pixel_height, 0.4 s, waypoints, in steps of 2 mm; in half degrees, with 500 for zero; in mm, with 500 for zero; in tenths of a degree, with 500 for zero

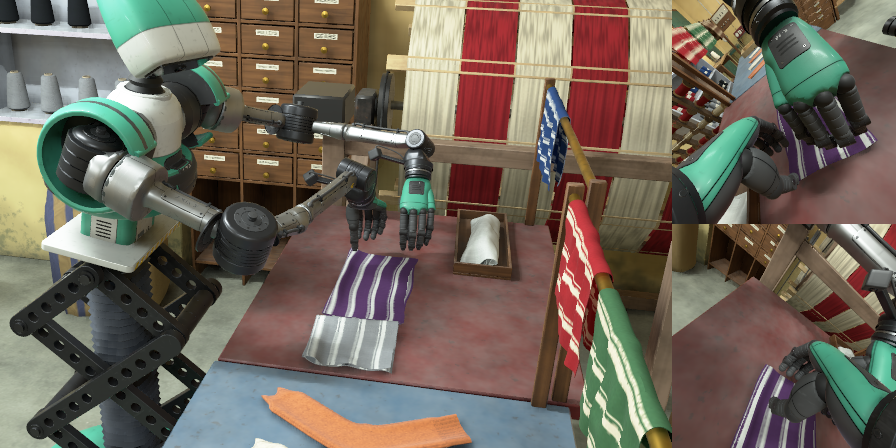R 71 657 1484, 1 100 4, 27 -4 96, 41, tips 15 19 124, 21 75 125, 4 75 126, -13 76 122, -28 78 109. L 179 656 1488, -1 100 -4, 10 4 99, 42, tips 15 -19 124, 21 -75 125, 4 -75 125, -13 -76 122, -28 -78 110. Base. Camera 1513, 1 39 92, 100 -3 0

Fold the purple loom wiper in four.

R358243417498490500500t500500500i500500500m500500500r500500500l500500500 L403249415501508500500t500500500i500500500m500500500r500500500l500500500 B500500500
